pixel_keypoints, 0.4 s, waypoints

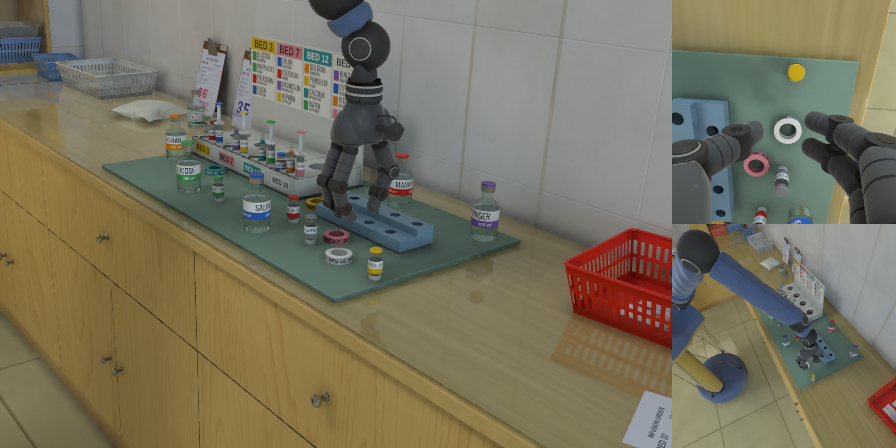R 40 -32 1320, -3 93 35, -78 20 -59, 39, tips 0 -32 177, 15 30 178, -15 30 178. Base. Camera 544, 4 -94 -34

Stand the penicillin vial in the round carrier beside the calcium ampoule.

R543402471553501471528512472t500500500i500501500m500500500 B500500500
